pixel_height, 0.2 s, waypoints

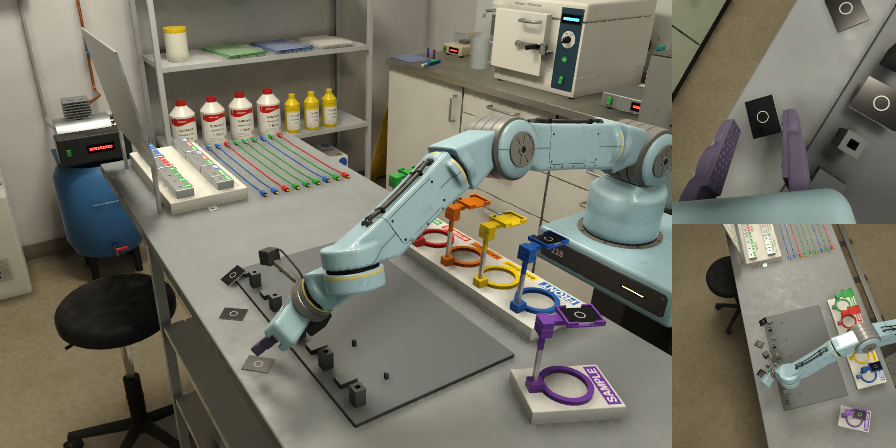R -105 561 769, -65 73 23, 33 -1 94, 41. Base. Camera 612, 0 44 90, 100 1 0

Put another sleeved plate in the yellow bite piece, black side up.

R262337037499490502500
